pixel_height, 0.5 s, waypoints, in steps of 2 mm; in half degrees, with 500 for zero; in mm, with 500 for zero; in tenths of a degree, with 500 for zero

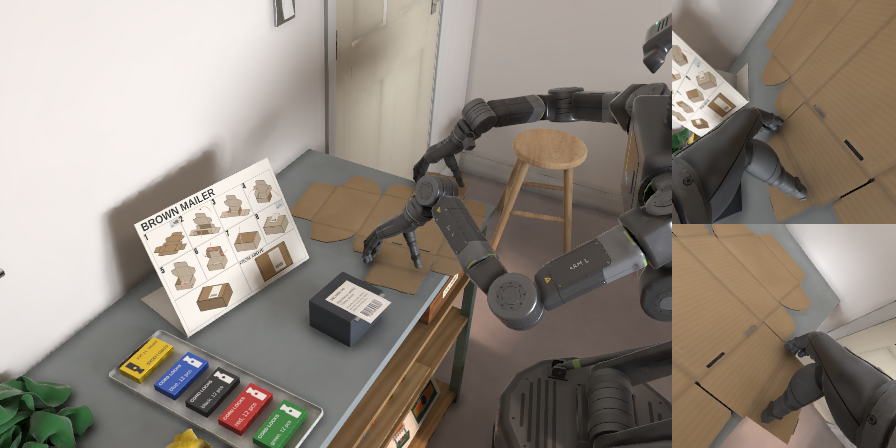R 286 1030 1602, 11 99 -2, -97 11 22, 96, tips 15 -12 123, 21 106 124, 4 107 125, -13 107 122, -28 104 102. L 140 1031 1271, 4 98 -19, 89 -12 -44, 96, tips 15 12 123, 21 -106 124, 4 -106 125, -13 -107 122, -28 -104 102. Base. Camera 1831, 0 59 81, 100 0 0

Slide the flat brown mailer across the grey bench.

R452183399500492499500t500500500i500499500m500497501r500500500 L417264399513508493500t500500500i500501501m500500500 B500500500
